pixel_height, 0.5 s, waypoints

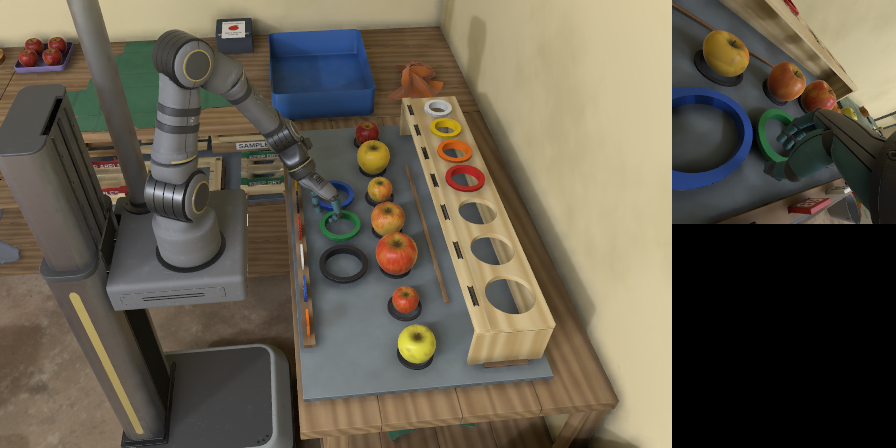R -25 984 1037, 0 100 0, 83 0 -56, 31, tips 13 18 105, 18 61 105, 4 61 106. Base. Camera 1028, 0 70 71, 100 0 0

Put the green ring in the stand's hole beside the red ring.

R325216032501501500481t500509500i500491500m500489500 B500500500
